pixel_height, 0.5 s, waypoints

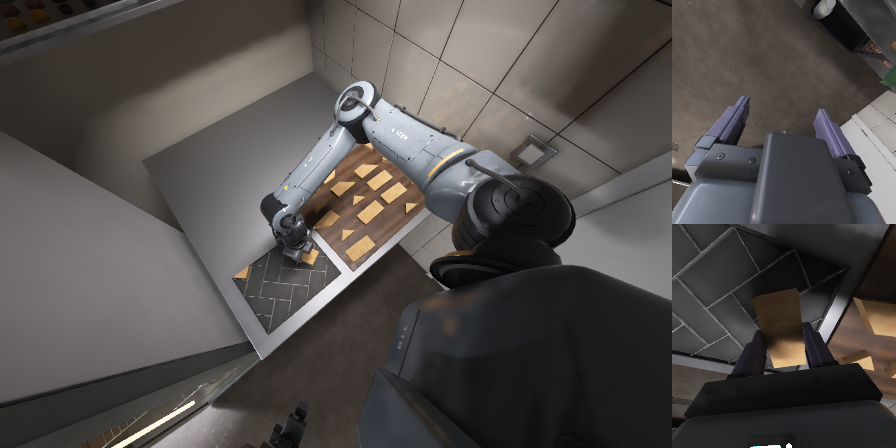R -119 766 219, 0 100 0, 40 0 92, 51. L -117 805 -279, 0 100 0, 43 0 90, 94. Base. Head -64 67. Camera 842, 0 92 39, 100 0 0

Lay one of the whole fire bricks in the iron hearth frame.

R291272063500464500492 L294425037500500500500 B500500500 E500500
